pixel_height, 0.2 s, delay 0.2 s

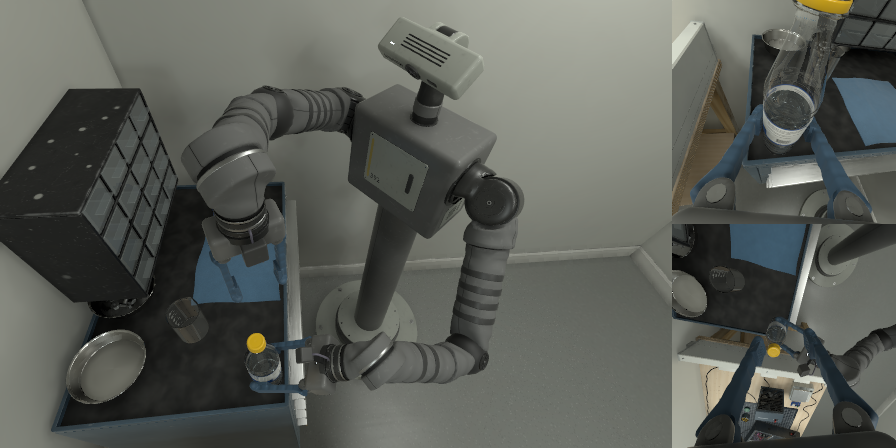R -104 501 285, 0 100 0, 89 0 46, 61. L -110 732 215, -86 50 8, 9 -1 100, 56. Camera 799, 4 77 64, 100 -5 0

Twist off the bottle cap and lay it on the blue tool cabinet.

R257281298500566500500 L264353085500500500497
